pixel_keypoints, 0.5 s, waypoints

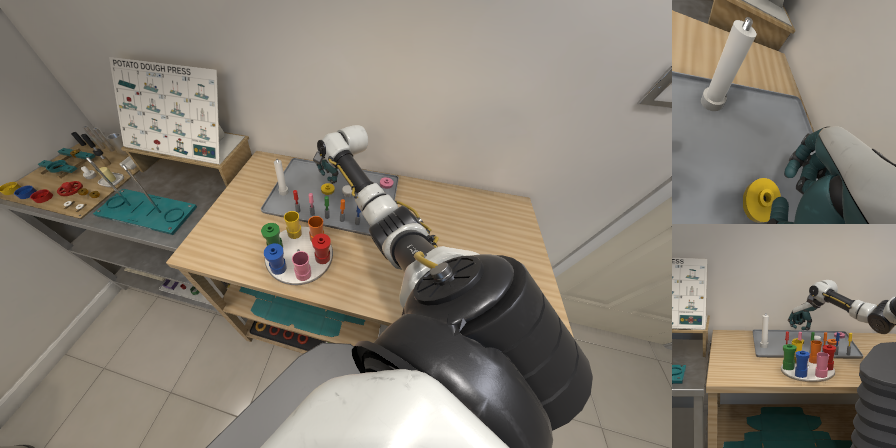R -32 -160 889, -1 65 76, -59 -62 52, 11, tips 18 28 106, 17 66 108, 7 43 74, -10 40 66, -21 39 59. Base. Head -44 50. Camera 648, 1 -64 -77

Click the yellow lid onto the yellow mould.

R490391521494438517487429523t500501499i500500500m500500500r500500500l500501499 B500500500
